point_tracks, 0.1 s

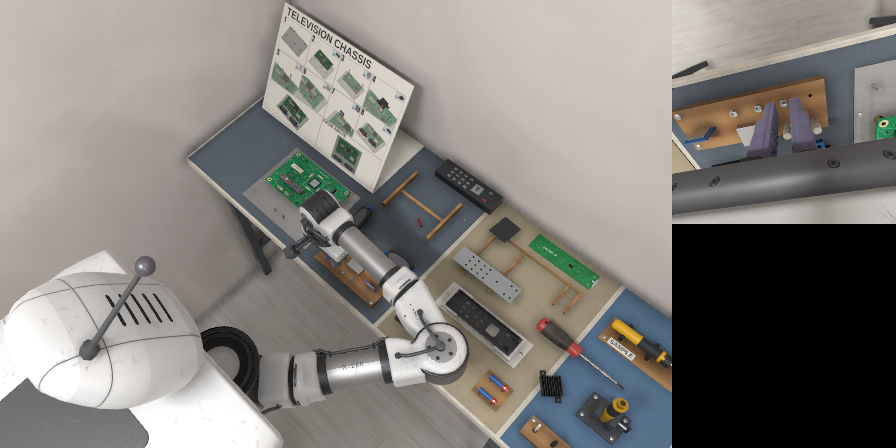R -9 80 1384, 10 48 87, -70 -59 40, 14. Base. Camera 1282, -10 -48 -87
0: (325.2, 233.4, 1.280)
1: (336.3, 262.5, 1.377)
2: (325.9, 253.5, 1.391)
base: (0.000, 0.000, 0.000)

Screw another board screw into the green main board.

0: (325.9, 236.3, 1.291)
1: (336.8, 264.9, 1.389)
2: (326.6, 256.0, 1.402)
